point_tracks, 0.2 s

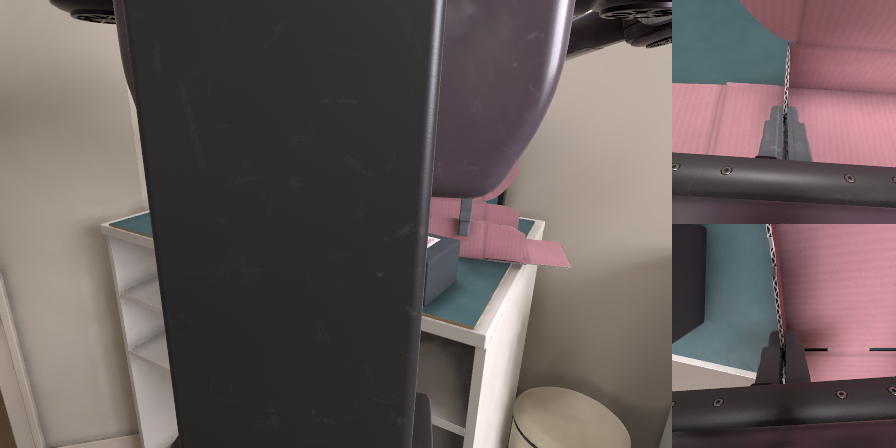R 245 10 852, -7 98 18, 30 -15 94, 3. L 88 -28 969, 24 35 90, 95 12 -30, 2. Base. Camera 343, 1 -95 -32
0: (470.5, 165.2, 0.831)
1: (462.8, 229.2, 0.841)
2: (463.2, 227.3, 0.863)
10: (365.2, 186.7, 0.860)
11: (380.2, 210.7, 0.965)
12: (370.3, 209.6, 0.972)
base: (0.000, 0.000, 0.000)

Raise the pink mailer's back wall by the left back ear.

0: (470.4, 166.2, 0.821)
1: (462.8, 231.5, 0.830)
2: (463.7, 227.2, 0.865)
10: (364.7, 188.5, 0.863)
11: (379.4, 212.8, 0.968)
12: (370.4, 211.8, 0.974)
